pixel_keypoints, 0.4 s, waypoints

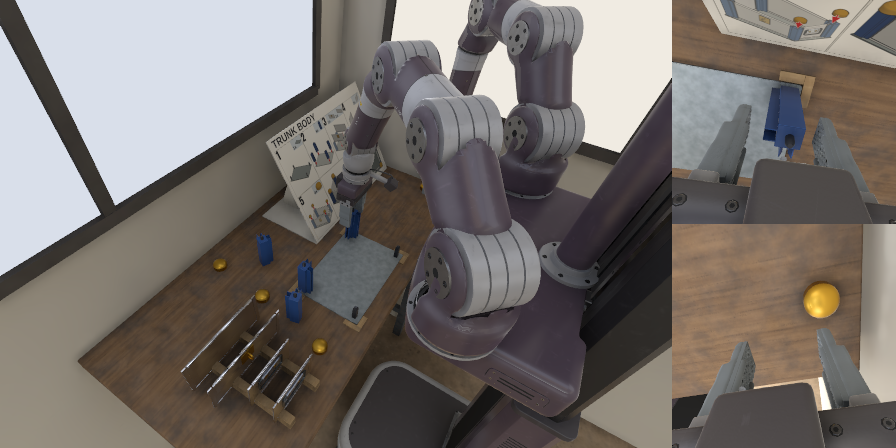R 290 -117 1143, -5 71 70, 53 -57 62, 58. L 41 -26 987, -6 71 70, 53 -58 62, 58. Base. Camera 756, 5 -71 -70

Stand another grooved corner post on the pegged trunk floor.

R603391500589451500598431500 L508412452513458457495482457 B500500500
